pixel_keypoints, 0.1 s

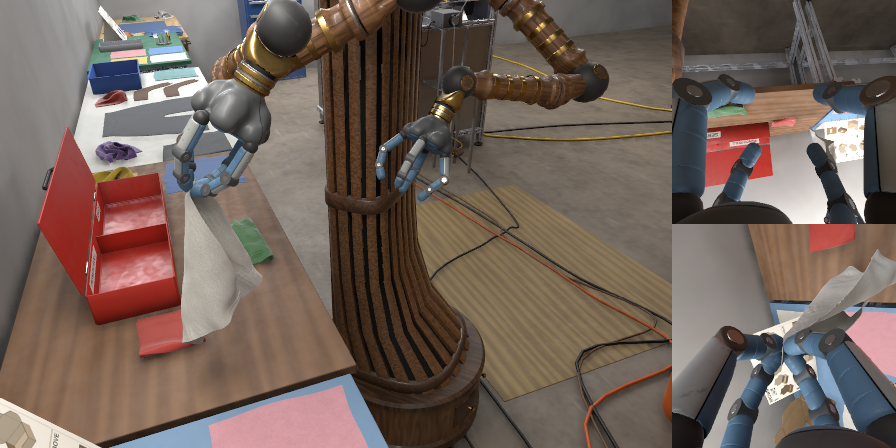R -229 -62 800, -54 81 21, 71 58 -39, 4, tips 0 -13 175, 11 1 175, 1 11 175, -10 -2 174. L 166 -100 1243, -48 87 6, 85 49 -22, 93, tips 0 57 179, 56 0 179, 0 -56 179, -56 0 178. Base. Camera 1599, -3 -86 -51

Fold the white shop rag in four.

R396345513357434513363444513t500508495i488499493m499487492r511503493 L585379499577456490542427497t500496499i495500499m500505499r504500499 B500500500
